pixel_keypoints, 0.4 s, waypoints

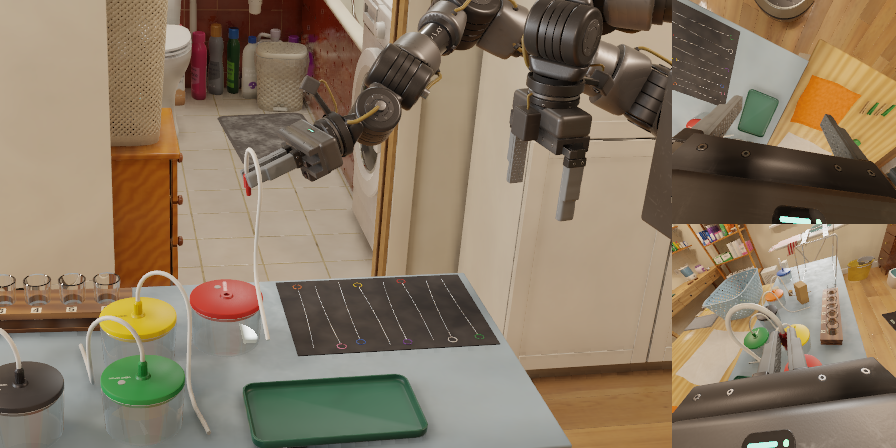R -120 -69 1615, -85 44 -29, -45 -33 83, 10. L 258 -41 1421, -6 90 43, 37 42 -83, 110. Camera 904, 6 -90 -43

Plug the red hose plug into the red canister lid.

R492499548429553546423545540 L714317500
